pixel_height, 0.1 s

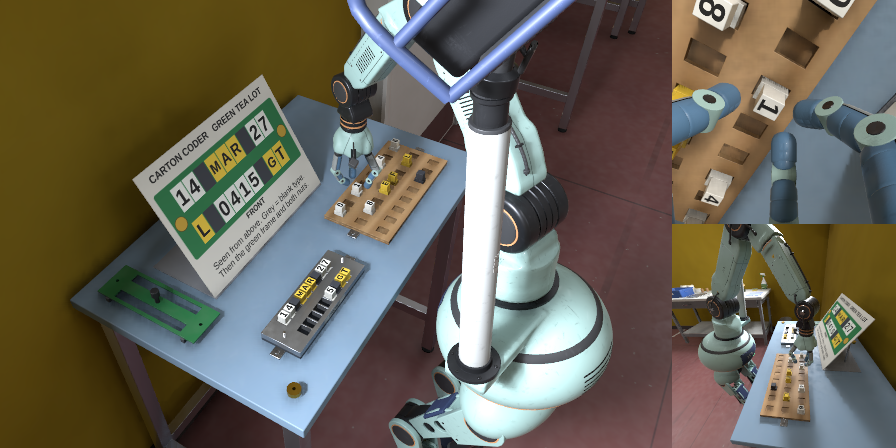R 38 992 1146, 0 100 -1, -86 1 51, 31, tips 0 -40 146, 14 8 147, -13 8 146. Base. Camera 1049, 0 71 71, 100 0 0

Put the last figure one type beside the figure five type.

R352181042501500500501i500500500m499500500
